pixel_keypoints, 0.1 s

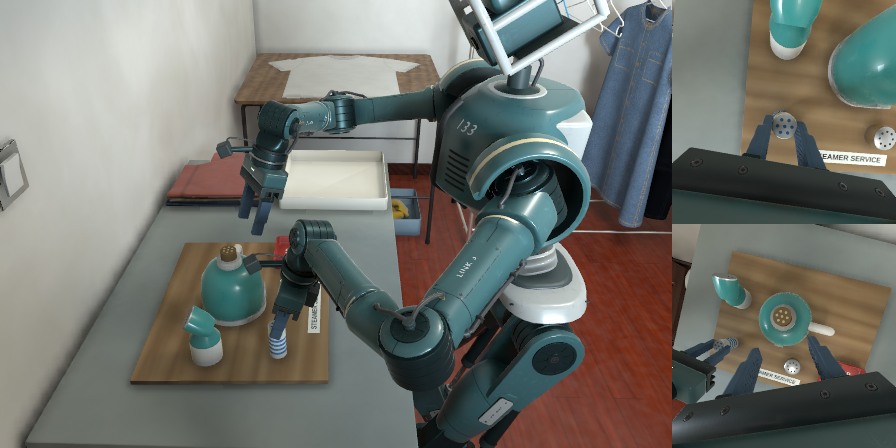R -168 -7 1139, -30 89 35, -47 -45 76, 63. L -106 187 1065, -32 78 53, 10 -53 84, 30. Base. Camera 794, 0 -86 -52

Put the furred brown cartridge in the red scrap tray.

R418411493410510493396482493 L460578500443644488441655512 B500500500
